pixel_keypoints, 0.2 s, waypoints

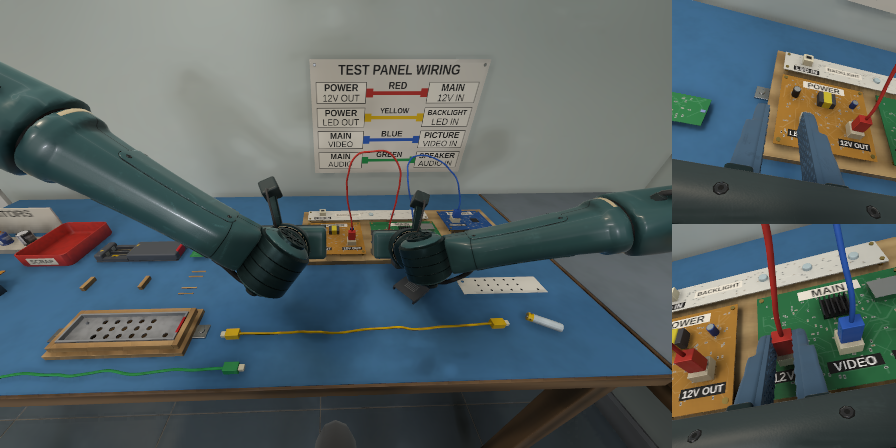R 122 25 554, -2 -12 99, 100 -2 2, 16. L -72 15 476, -2 -13 99, 100 -1 1, 26. Base. Head 0 34. Camera 1183, 0 -83 -56

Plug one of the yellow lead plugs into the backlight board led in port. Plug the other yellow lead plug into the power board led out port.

R568531498548515499557515498 L451529500 B500500500
